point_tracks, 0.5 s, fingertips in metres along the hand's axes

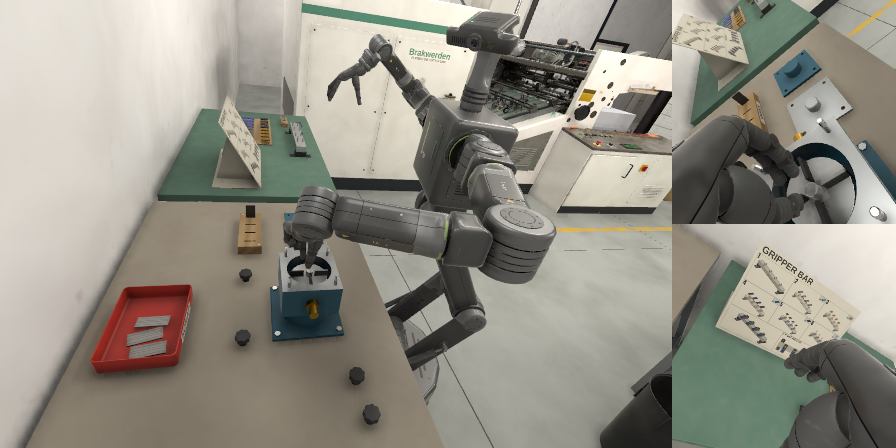R 34 -488 1267, -13 83 54, -99 -12 -5, 96, tips 15 -12 123, 21 106 124, 4 106 125, -13 107 122, -28 104 102. L -64 77 724, -13 81 58, 20 59 -78, 13, tips 15 -32 125, 24 -61 126, 7 -61 125, -10 -40 66, -22 -39 60. Base. Camera 641, 13 -83 -54
0: (348.4, 65.6, 1.202)
1: (358.3, 101.1, 1.270)
2: (329.1, 96.9, 1.264)
3 thumb: (0.015, -0.012, 0.123)
4 index: (0.021, 0.106, 0.124)
5 middle: (0.004, 0.106, 0.125)
6 ring: (-0.013, 0.107, 0.122)
7 little: (-0.028, 0.104, 0.102)
10: (311.4, 213.3, 0.655)
11: (307.7, 262.5, 0.711)
12: (305.7, 252.4, 0.737)
13 thumb: (0.015, -0.032, 0.125)
14 index: (0.024, -0.061, 0.126)
15 middle: (0.007, -0.061, 0.125)
16 ring: (-0.010, -0.040, 0.066)
17 little: (-0.022, -0.039, 0.060)
base: (0.000, 0.000, 0.000)

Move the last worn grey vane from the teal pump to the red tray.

0: (348.8, 65.6, 1.203)
1: (358.6, 101.0, 1.271)
2: (329.5, 96.9, 1.265)
10: (327.4, 212.1, 0.669)
11: (322.4, 261.6, 0.720)
12: (320.0, 252.1, 0.747)
16 ring: (-0.010, -0.041, 0.066)
17 little: (-0.021, -0.039, 0.059)
